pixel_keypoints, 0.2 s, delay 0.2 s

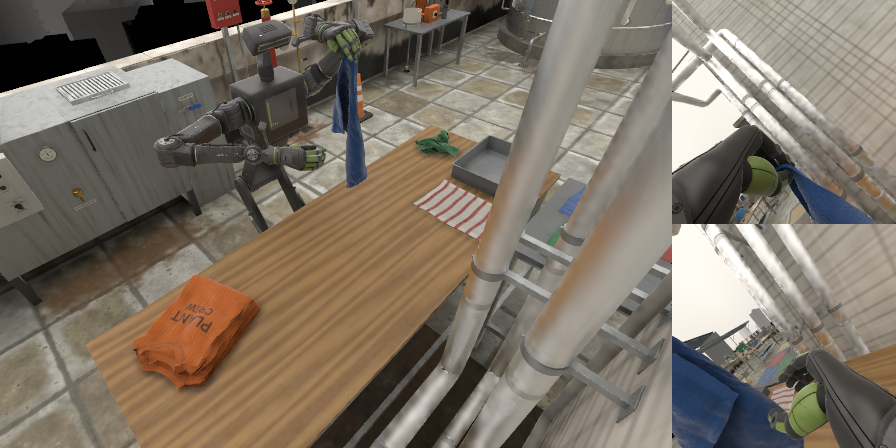R -65 -263 1312, 79 -28 55, 61 43 -67, 40, tips 15 20 124, 21 74 125, 4 74 125, -13 75 122, -28 77 109. L 47 -541 1206, 57 82 1, -26 17 95, 0, tips 15 -40 125, 22 -53 126, 2 -47 126, -12 -46 121, -28 -49 109. Base. Camera 1113, -4 -73 -68

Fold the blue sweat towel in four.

R453397499476385500486391500t500500500i500500500m500500500r500500500l500500500 L492206500512255504514248496t504468484i498521491m503508495r500499500l500499500 B500500500
